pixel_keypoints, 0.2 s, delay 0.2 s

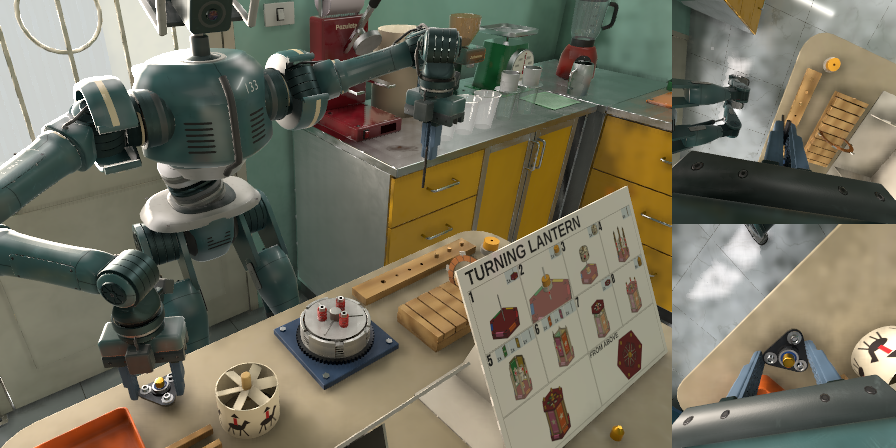R -274 251 773, 0 86 51, 99 -7 11, 57. L 190 -147 1028, -1 86 51, 69 38 -62, 5. Base. Camera 1456, 1 -86 -51

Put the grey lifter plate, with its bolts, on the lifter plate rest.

R306655500292747499351737501 L598305500595393502588390498 B500500500
